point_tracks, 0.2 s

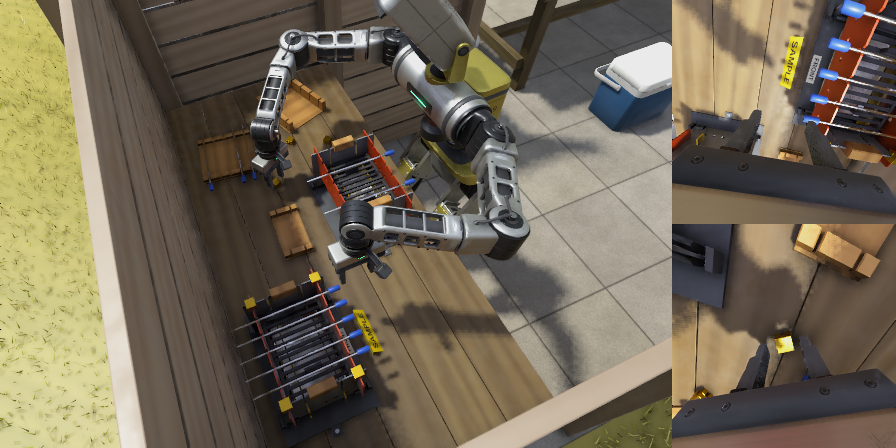R -190 -142 1387, 4 55 83, -57 70 -44, 42. L 46 109 995, 4 56 83, -92 35 -19, 60. Base. Camera 1096, -4 -56 -83
0: (268.1, 151.3, 1.287)
1: (280.5, 171.3, 1.400)
2: (268.2, 184.1, 1.373)
10: (355.5, 243.7, 0.896)
11: (339.3, 278.1, 0.987)
12: (371.6, 264.9, 1.003)
base: (0.000, 0.000, 0.000)

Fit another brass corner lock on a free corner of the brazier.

0: (268.5, 152.9, 1.293)
1: (280.8, 172.7, 1.406)
2: (268.5, 185.5, 1.379)
10: (355.4, 243.7, 0.896)
11: (339.2, 278.1, 0.987)
12: (371.6, 264.9, 1.003)
